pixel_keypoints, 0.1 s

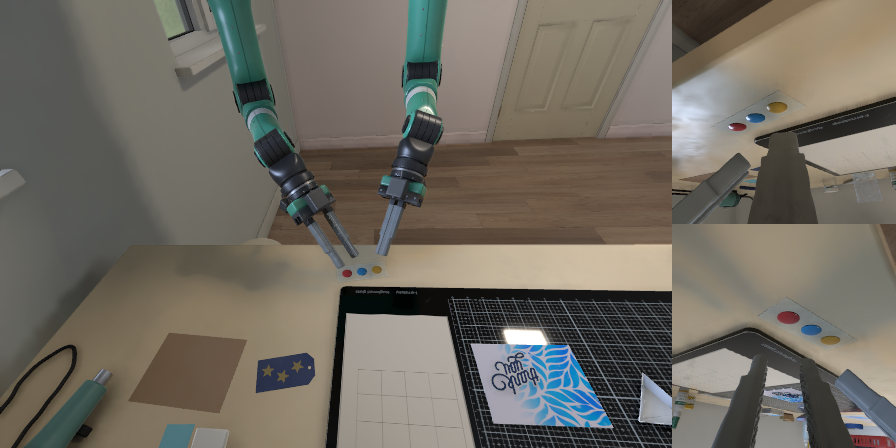R 18 62 585, 55 83 1, 73 -49 48, 26. L 91 48 597, -31 95 1, 85 28 -45, 0. Base. Camera 473, -8 -76 -64

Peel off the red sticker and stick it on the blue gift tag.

R475474509 L565453508 B500500500
